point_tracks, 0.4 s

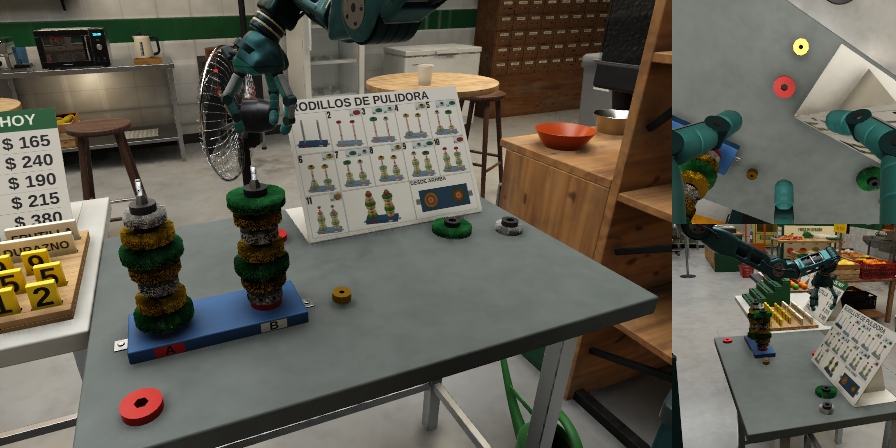R -132 -191 898, 2 91 42, 94 -16 31, 81, tips 0 -49 152, 42 25 153, -42 24 152. Base. Camera 452, -2 -91 -42
0: (259.7, 54.8, 0.847)
1: (238.2, 124.5, 0.882)
2: (290.9, 119.4, 0.914)
3: (0.000, -0.049, 0.152)
4: (0.042, 0.025, 0.153)
5: (-0.042, 0.024, 0.152)
base: (0.000, 0.000, 0.000)

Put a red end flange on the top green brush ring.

0: (260.3, 61.6, 0.853)
1: (238.9, 130.7, 0.887)
2: (291.5, 125.4, 0.919)
4: (0.043, 0.025, 0.153)
5: (-0.042, 0.025, 0.152)
